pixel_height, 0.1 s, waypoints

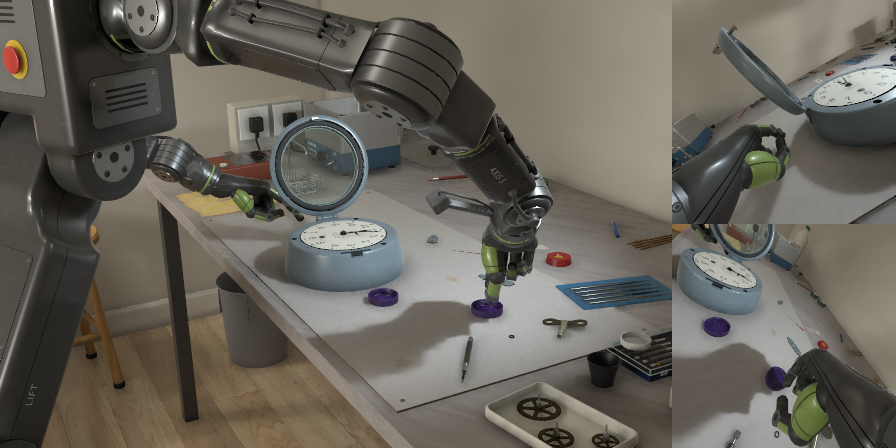R 203 507 1113, -8 100 5, 17 -3 99, 5, tips 17 33 107, 18 61 108, 6 44 74, -10 40 66, -21 39 60. L -149 528 1491, 36 93 -9, -88 31 -36, 0, tips 33 -78 94, 29 -110 122, 5 -40 64, -10 -38 59, -22 -37 54. Base. Camera 554, -1 33 94, 100 4 0

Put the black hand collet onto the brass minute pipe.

R504303042497495497501t500500500i500500500m500500500r500500500l500500499 L267230026i500500500m500501501r500500500l500500501 B500500500
